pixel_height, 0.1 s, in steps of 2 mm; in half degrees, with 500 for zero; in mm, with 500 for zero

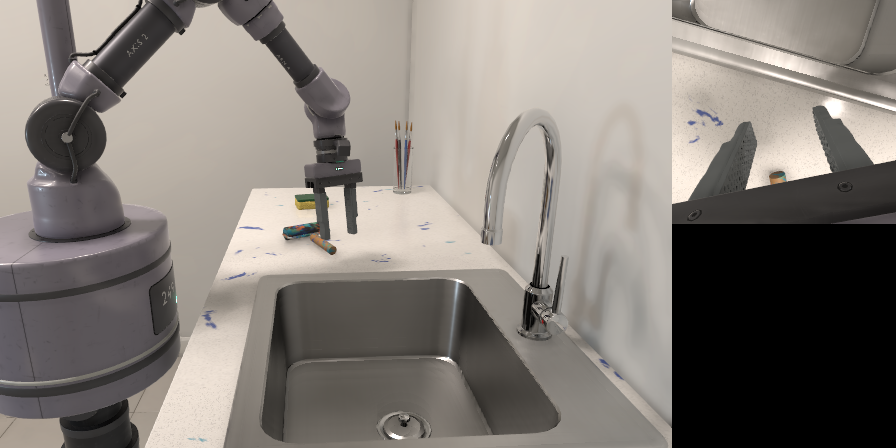R 3 338 1041, 8 99 -12, -85 1 -53, 55. Camera 1331, 0 30 95, 100 1 0

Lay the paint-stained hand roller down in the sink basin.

R329224494506501504500
